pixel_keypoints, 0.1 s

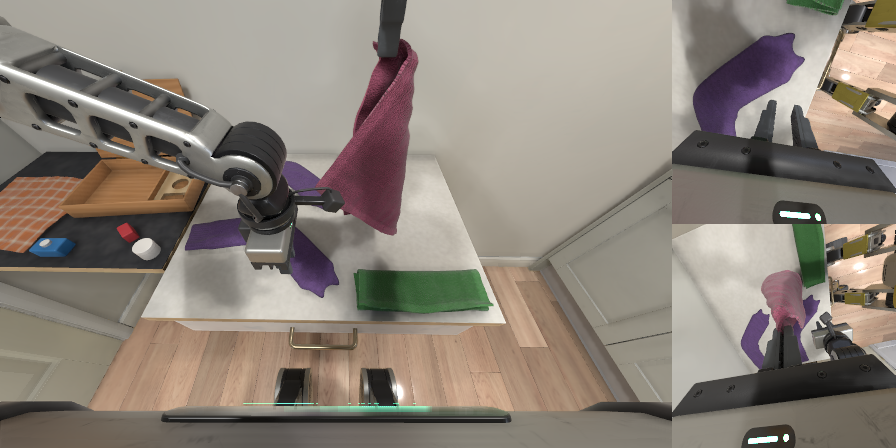R 56 -196 239, 2 60 80, -7 80 -60, 3. L -86 64 396, 0 62 79, -1 79 -62, 22. Base. Head 0 52. Camera 571, 0 -62 -79

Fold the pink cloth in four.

R571093718550278634552288653 L435488501 B500500500 E500500
